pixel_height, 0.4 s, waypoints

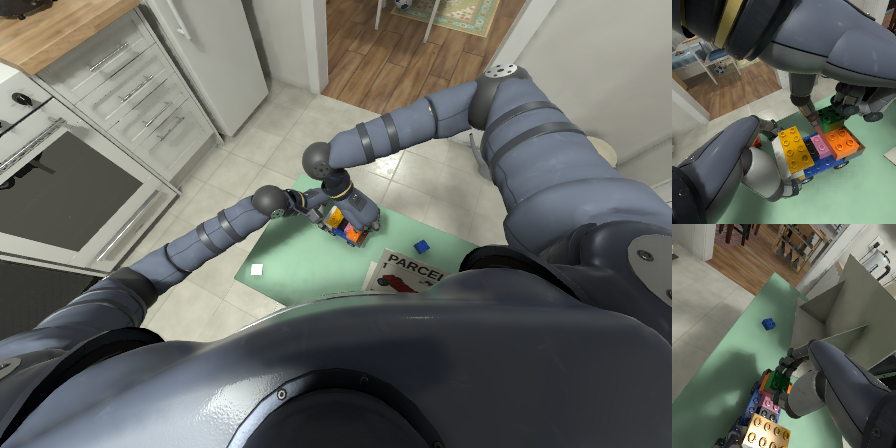R 67 553 241, 0 100 1, 84 0 -54, 25, tips 16 27 124, 25 67 125, 8 67 125, -10 43 56, -22 42 51. L -11 599 271, 32 93 -20, -52 0 -85, 58, tips 15 -10 124, 24 -84 125, 6 -84 125, -10 -43 56, -22 -42 50. Base. Head -13 67. Camera 655, 0 92 39, 100 0 0

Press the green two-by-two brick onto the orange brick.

R359221093500500501485t505542479i495477491m498479490r500499500l500500500 L331216056500500500486t501479497i499512499m500510498r500500500l500500500 B500500500
